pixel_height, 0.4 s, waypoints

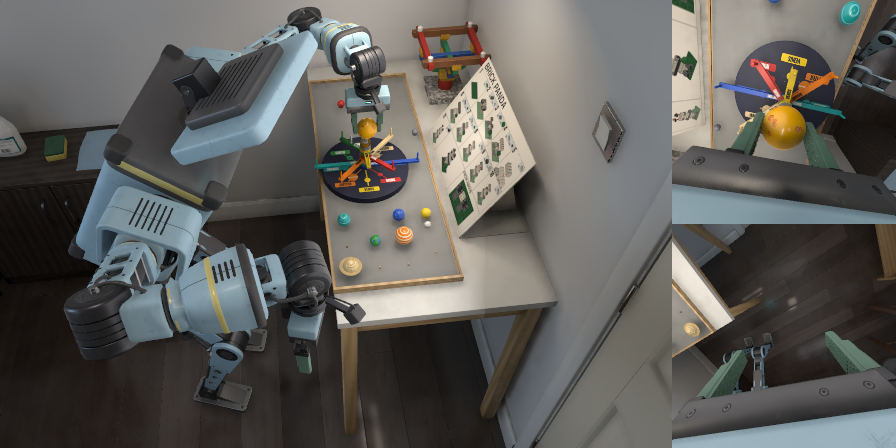R -67 978 539, 0 100 0, -18 0 -98, 110. L 56 1117 1251, 0 100 0, -99 0 -10, 54. Base. Camera 1299, -2 77 63, 100 3 0

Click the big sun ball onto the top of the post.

R311336321 L365127176500500500498 B500500500
